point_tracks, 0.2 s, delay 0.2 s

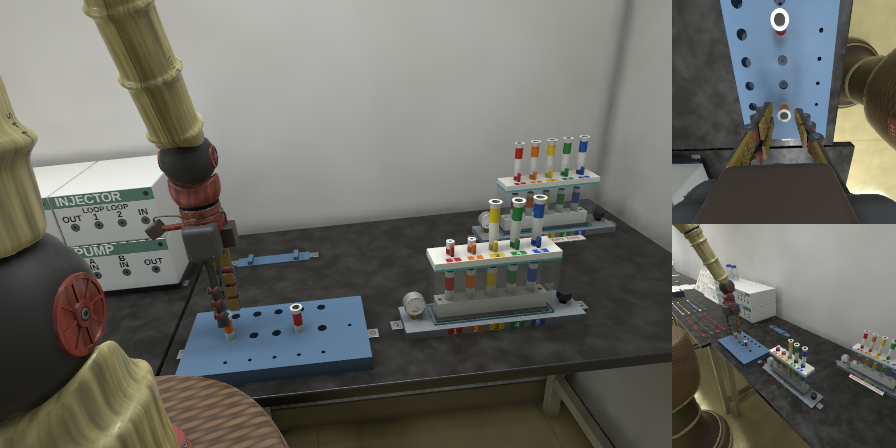R -198 150 801, 9 90 44, 6 43 -90, 35. Base. Camera 1352, -9 -90 -43
0: (209.3, 248.6, 0.749)
1: (225.9, 298.6, 0.826)
2: (220.8, 317.2, 0.776)
base: (0.000, 0.000, 0.000)

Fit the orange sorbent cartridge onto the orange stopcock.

0: (211.8, 260.4, 0.758)
1: (228.0, 308.6, 0.835)
2: (223.2, 327.7, 0.786)
